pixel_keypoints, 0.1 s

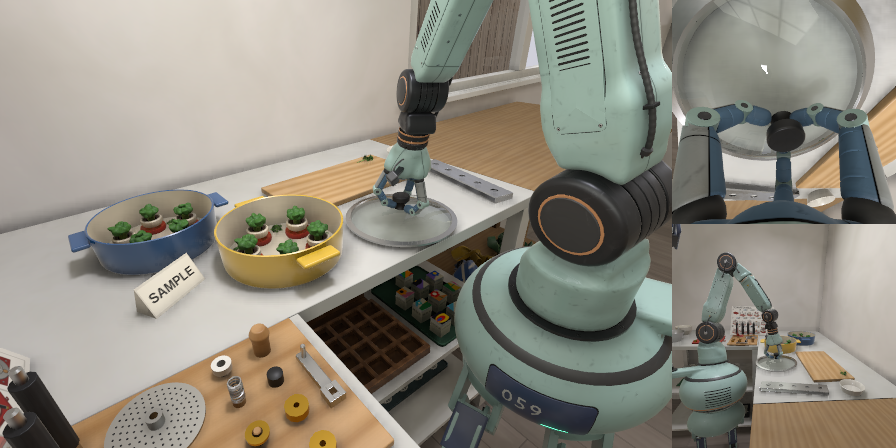R 141 -38 802, -5 79 61, -52 -54 66, 22, tips 0 -24 131, 14 8 134, -15 8 133. Base. Camera 395, -4 -87 -48

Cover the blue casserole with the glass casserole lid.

R573396497567475504560467490t500503500i494497496m507497496 B500500500
